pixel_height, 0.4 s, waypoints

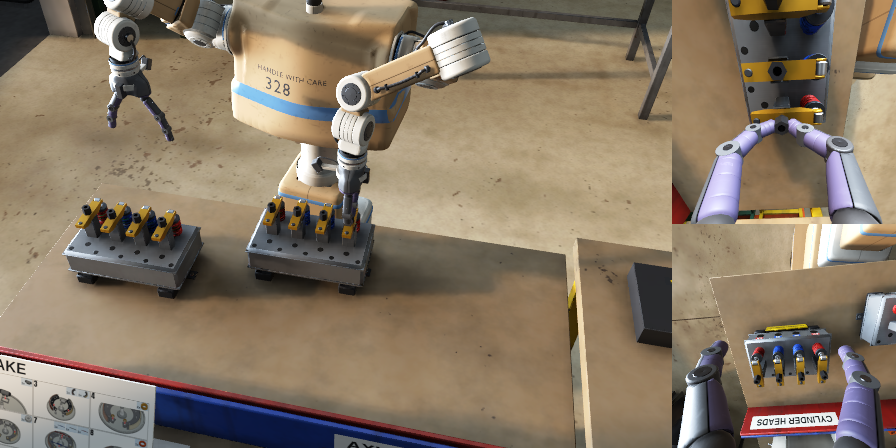R -434 844 1213, 0 100 0, 94 0 -34, 126, tips 0 -74 146, 0 74 147. L 39 962 1058, 0 100 0, 23 0 97, 8, tips 0 10 145, 0 -15 146. Base. Camera 1142, 0 68 73, 100 -1 0

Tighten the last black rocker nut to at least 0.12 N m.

R139128299t500500500i500500500 L350214181500485500505t500504500i500497500 B500500500
